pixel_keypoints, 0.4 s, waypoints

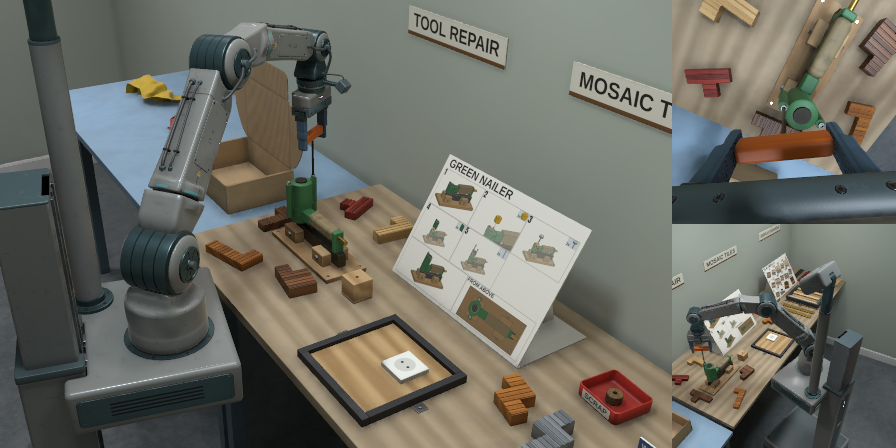R -56 -202 1879, 0 88 47, -45 42 -79, 83. Base. Camera 980, 0 -88 -48

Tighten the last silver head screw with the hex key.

R475300500495369485456376516
